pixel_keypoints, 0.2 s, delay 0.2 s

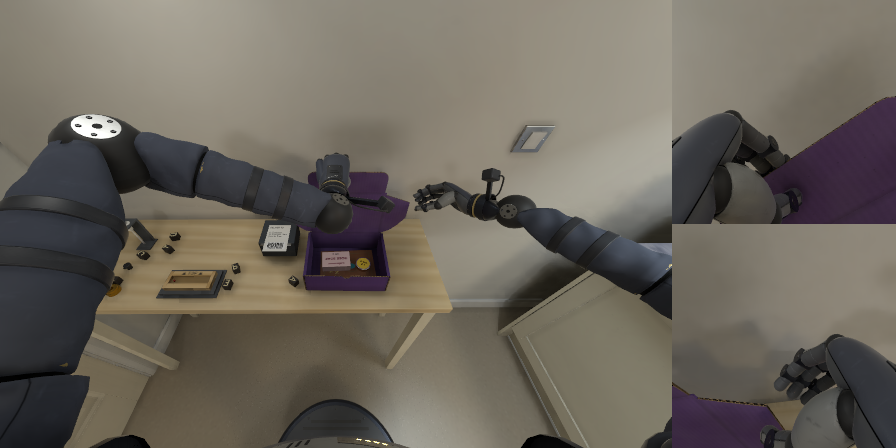R 240 -64 647, -83 24 51, 21 -71 67, 34, tips 15 23 124, 21 71 126, 4 72 125, -12 72 122, -27 74 109. L 12 -124 594, 1 -1 100, -1 100 1, 2, tips 15 -35 123, 20 -52 124, 4 -51 124, -13 -52 122, -28 -63 109. Base. Head 0 46. Camera 647, 0 -70 -72

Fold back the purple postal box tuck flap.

R628446500582477496581456505t500500500i500500499m500501501r500500500l500500500 L504423487503441490503433489t502480492i499509496m500504498r501505498l500500500 B500500500 E501500
